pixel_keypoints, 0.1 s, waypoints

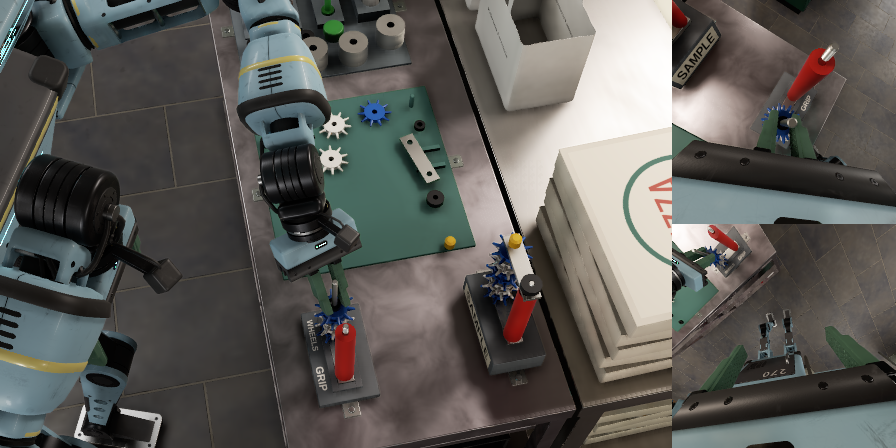R -236 86 1034, 0 51 86, -21 84 -50, 110. L -2 108 1367, 26 83 48, -87 42 -26, 17. Base. Camera 1334, 0 -52 -86

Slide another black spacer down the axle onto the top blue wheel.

R255535500298540500259701500 L474506500472633495523593504 B500500500
